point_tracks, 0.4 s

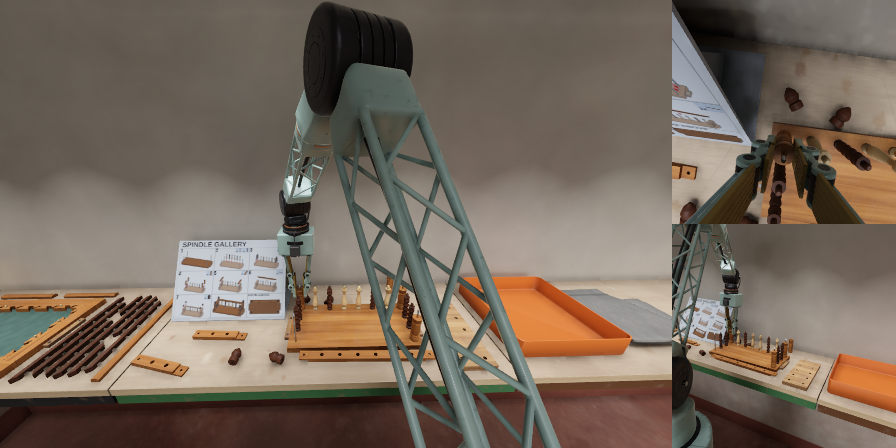R -135 247 844, 0 94 33, 100 -1 2, 25. Base. Head -21 20. Camera 1482, 0 -94 -34
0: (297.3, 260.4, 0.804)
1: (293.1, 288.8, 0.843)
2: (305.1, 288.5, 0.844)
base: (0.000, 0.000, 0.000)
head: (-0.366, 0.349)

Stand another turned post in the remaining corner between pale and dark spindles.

0: (297.3, 260.5, 0.804)
1: (291.2, 288.9, 0.843)
2: (307.0, 288.6, 0.845)
